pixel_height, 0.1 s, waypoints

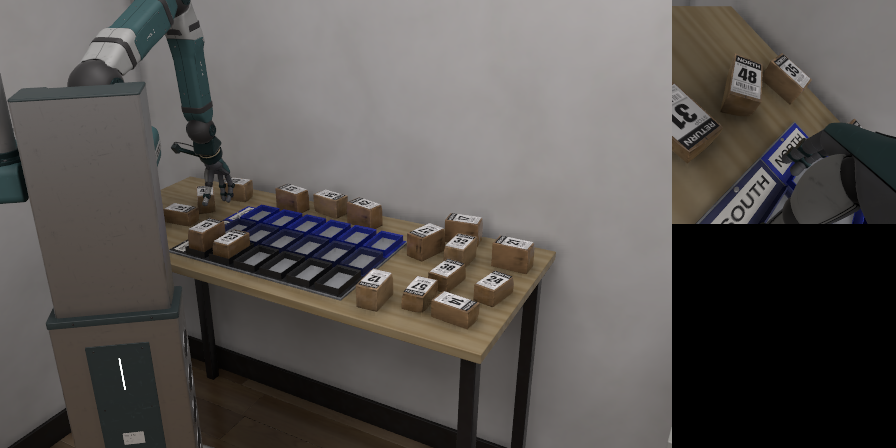R -370 751 1897, -13 97 -20, 41 24 88, 88, tips 15 -4 125, 21 101 126, 4 96 125. Base. Camera 851, -1 40 91, 100 3 0

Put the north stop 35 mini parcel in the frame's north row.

R225182100498497502494t500502500i500493500m500499500 B500500501
